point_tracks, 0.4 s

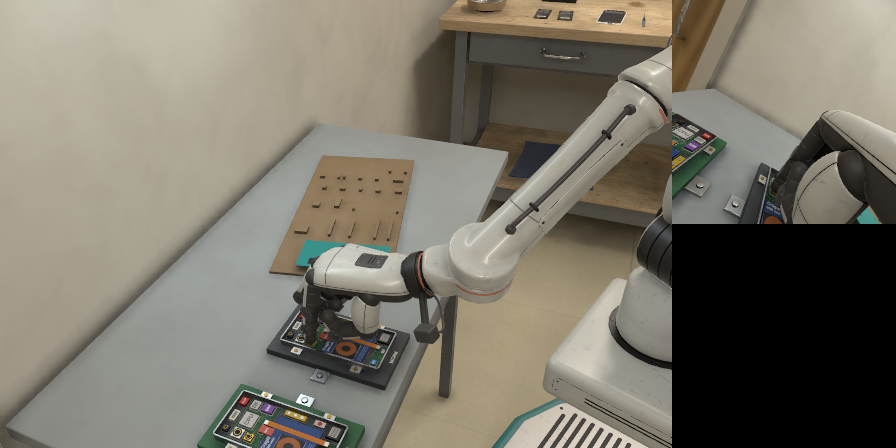R -34 167 937, -39 70 59, -83 -55 10, 0, tips 30 63 114, 24 68 177, 9 62 105, -14 57 94, -32 55 85. Base. Camera 706, -5 -82 -57
0: (344.2, 281.6, 0.866)
1: (318.0, 336.0, 0.936)
2: (307.1, 328.6, 0.938)
3: (0.030, 0.063, 0.114)
4: (0.024, 0.068, 0.177)
5: (0.009, 0.062, 0.105)
6: (-0.014, 0.057, 0.094)
7: (-0.032, 0.055, 0.085)
base: (0.000, 0.000, 0.000)

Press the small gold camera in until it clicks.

0: (346.6, 294.3, 0.880)
1: (321.0, 347.1, 0.950)
2: (310.2, 339.8, 0.952)
3: (0.031, 0.062, 0.114)
4: (0.024, 0.066, 0.176)
